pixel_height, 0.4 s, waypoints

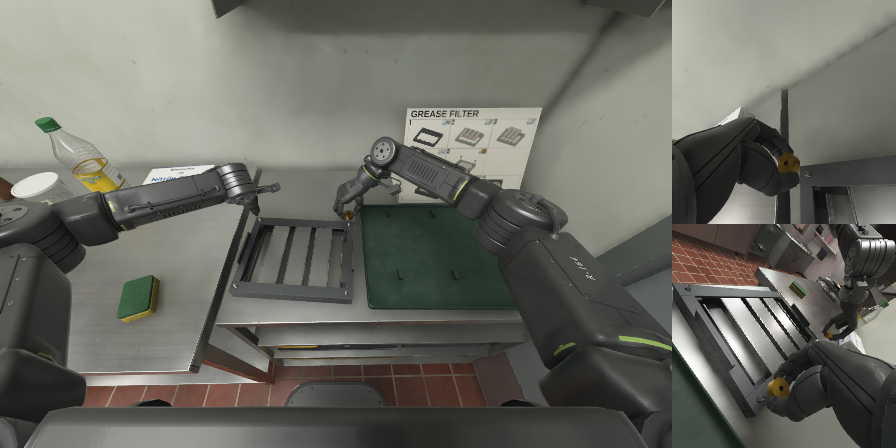R 37 485 435, 0 100 0, -97 1 -24, 19, tips 13 22 104, 20 54 106, 5 54 105, -9 36 47, -18 35 43. L -240 485 456, 0 100 0, 43 0 -90, 19, tips 12 -24 105, 20 -55 105, 5 -55 105, -9 -36 47, -18 -35 43. Base. Head 0 50. Camera 573, 0 77 63, 100 0 0

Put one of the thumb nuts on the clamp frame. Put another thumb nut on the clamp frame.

R348213088500500500485t502519494i499490497m500492497r500500500l500500500 L255208088500500500485t502482495i498511496m500508497r500499500l500499500 B500500500
